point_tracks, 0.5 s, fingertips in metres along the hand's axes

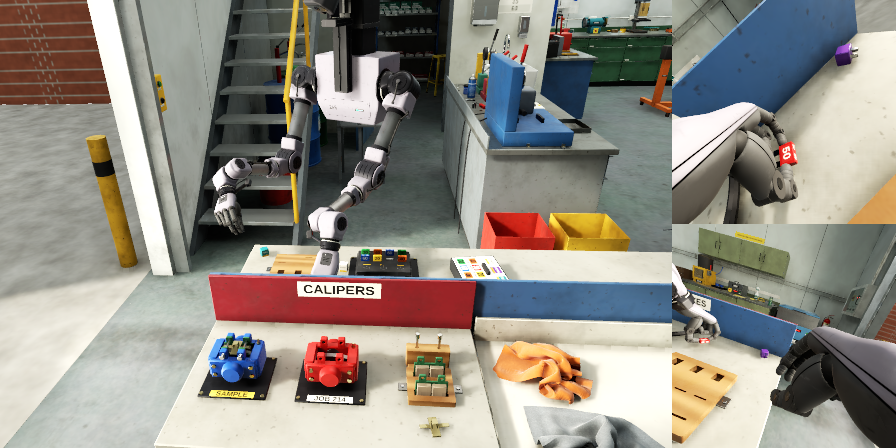R -337 18 1652, 37 93 4, -13 10 -99, 20, tips 15 29 124, 22 64 125, 5 64 125, -11 40 66, -27 38 59. L -48 215 1502, 3 88 48, 30 -46 83, 13, tips 15 -26 108, 23 -65 109, 5 -44 70, -11 -40 62, -27 -38 56. Base. Camera 884, -3 -89 -45
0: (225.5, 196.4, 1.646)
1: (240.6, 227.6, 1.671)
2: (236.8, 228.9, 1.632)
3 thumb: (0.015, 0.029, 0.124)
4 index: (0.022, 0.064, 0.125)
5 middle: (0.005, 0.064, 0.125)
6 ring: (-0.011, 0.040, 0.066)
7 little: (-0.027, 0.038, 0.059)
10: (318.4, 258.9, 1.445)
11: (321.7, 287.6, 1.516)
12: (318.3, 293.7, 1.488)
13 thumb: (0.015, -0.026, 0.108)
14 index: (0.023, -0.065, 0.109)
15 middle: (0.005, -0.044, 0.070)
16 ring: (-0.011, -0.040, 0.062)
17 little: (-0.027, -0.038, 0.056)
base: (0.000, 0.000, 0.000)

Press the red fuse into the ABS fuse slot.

0: (237.5, 199.5, 1.635)
1: (259.1, 227.3, 1.647)
2: (257.6, 226.2, 1.607)
5 middle: (0.005, 0.065, 0.125)
10: (296.6, 244.1, 1.465)
11: (297.0, 258.8, 1.572)
12: (294.2, 263.6, 1.562)
13 thumb: (0.017, -0.035, 0.105)
14 index: (0.022, -0.055, 0.105)
15 middle: (0.005, -0.044, 0.065)
16 ring: (-0.011, -0.040, 0.058)
17 little: (-0.027, -0.039, 0.052)
